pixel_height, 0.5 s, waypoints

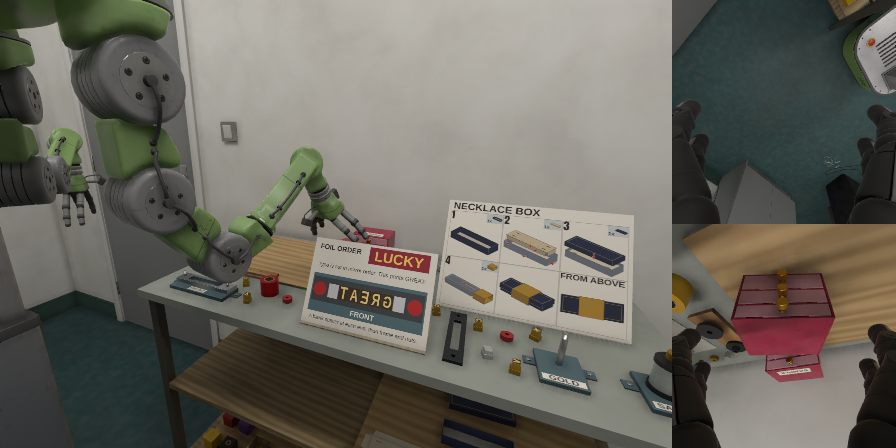R 12 299 898, 33 86 38, -75 0 66, 126, tips 18 -84 140, 18 85 140, -18 84 140, -18 -85 140. L -874 301 1066, 1 100 0, 43 0 -90, 126, tips 18 84 140, 18 -84 141, -18 -84 141, -18 84 141. Base. Camera 456, 0 28 96, 100 -1 0

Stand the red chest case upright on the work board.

R338231167500500500500t500500500i500500500m500500500r500500500 L081217155500500500500t500500500i500500500m500499499r500500499 B500500500
